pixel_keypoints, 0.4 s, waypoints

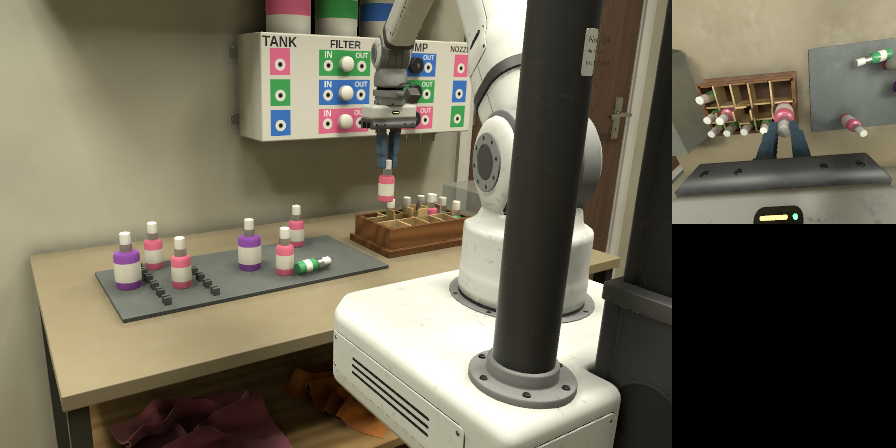R 110 -133 1213, -1 96 27, -86 12 -49, 17. Base. Camera 382, 2 -96 -26

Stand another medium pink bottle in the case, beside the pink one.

R610312534611394528604394535 B500500500
